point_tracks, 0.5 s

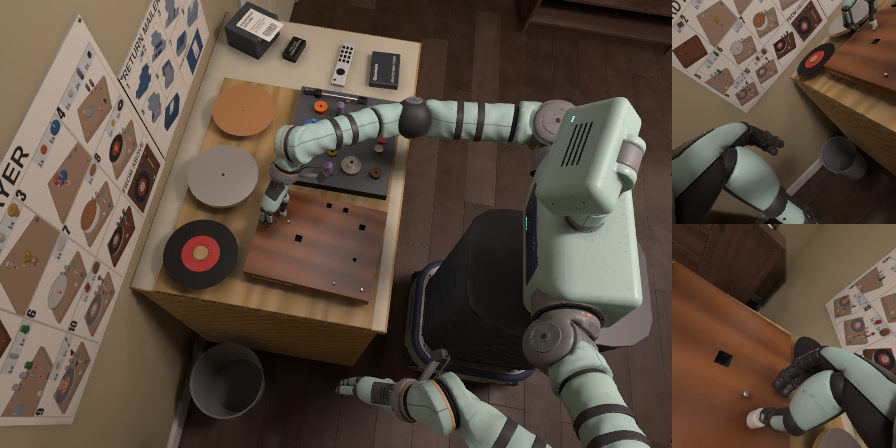R -140 -23 1099, -3 37 93, -62 72 -31, 23, tips 14 22 105, 20 57 106, 6 57 106. L 61 307 856, -4 39 92, 99 16 -2, 81, tips 13 10 103, 18 -89 104, 3 -90 105. Base. Camera 1095, 4 -39 -92
0: (270.8, 191.2, 0.988)
1: (281.8, 206.8, 1.105)
2: (269.9, 219.7, 1.092)
3: (0.014, 0.022, 0.105)
4: (0.020, 0.057, 0.106)
5: (0.006, 0.057, 0.106)
10: (375.9, 385.2, 0.745)
11: (394.9, 394.2, 0.854)
12: (341.0, 385.1, 0.857)
13: (0.013, 0.010, 0.103)
14: (0.018, -0.089, 0.104)
15: (0.003, -0.090, 0.105)
base: (0.000, 0.000, 0.000)

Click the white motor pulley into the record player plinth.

0: (277.6, 186.5, 0.998)
1: (287.4, 203.1, 1.116)
2: (275.6, 215.7, 1.102)
3: (0.013, 0.022, 0.105)
4: (0.020, 0.056, 0.106)
10: (376.4, 384.8, 0.744)
11: (395.3, 394.0, 0.854)
12: (341.3, 384.9, 0.856)
